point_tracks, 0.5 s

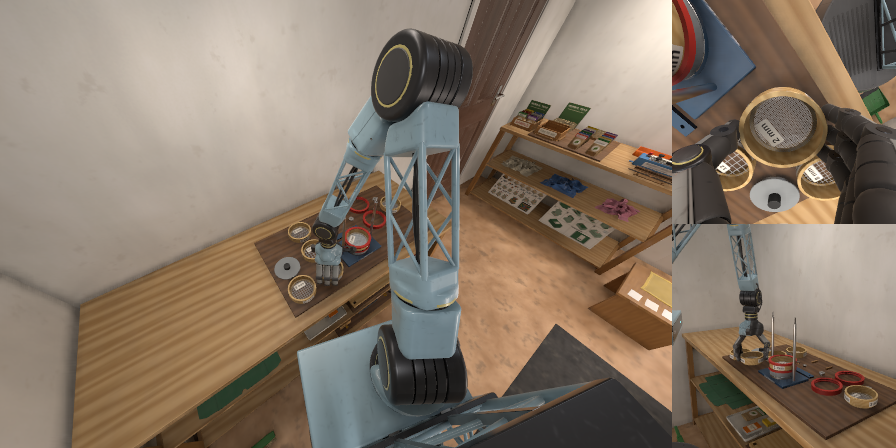R -27 185 934, 0 67 74, -9 74 -66, 106, tips 0 -66 176, 30 56 179, 0 62 178, -30 56 178. Head -17 48. Camera 884, 0 -67 -74
0: (327.8, 250.9, 0.844)
1: (330.2, 254.8, 0.975)
2: (326.9, 281.2, 0.892)
3: (0.000, -0.066, 0.176)
4: (0.030, 0.056, 0.179)
5: (0.000, 0.062, 0.178)
6: (-0.030, 0.056, 0.178)
head: (-0.297, 0.838)

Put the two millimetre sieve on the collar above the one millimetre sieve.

0: (326.9, 235.3, 0.774)
1: (333.8, 244.3, 0.897)
2: (321.4, 266.3, 0.829)
3: (0.000, -0.058, 0.176)
4: (0.030, 0.053, 0.179)
5: (0.000, 0.053, 0.178)
6: (-0.030, 0.054, 0.178)
